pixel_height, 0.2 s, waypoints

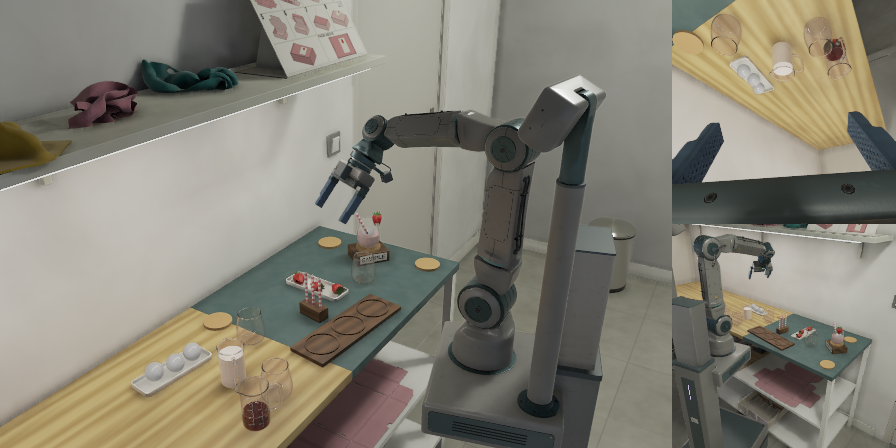R -22 604 1407, -55 78 -31, 50 0 -87, 110. Base. Camera 1015, -1 42 91, 100 2 0

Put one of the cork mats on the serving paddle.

R331209410 B518499448
